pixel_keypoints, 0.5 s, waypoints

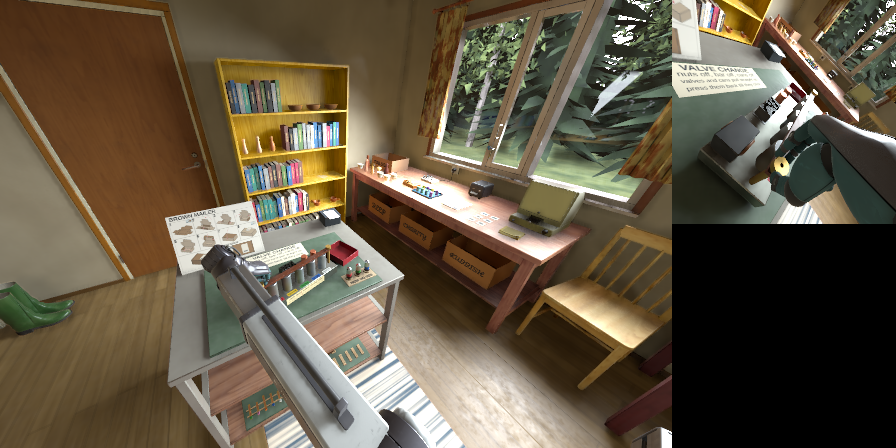R -292 228 855, 0 86 51, 65 -39 65, 19, tips 15 32 121, 23 65 123, 6 67 123, -9 30 75, -17 31 66. Base. Camera 797, 0 -86 -51

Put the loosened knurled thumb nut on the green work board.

R417551500421591503425584495t501513496i499494499m500493498r500498493l501500493 B500500500
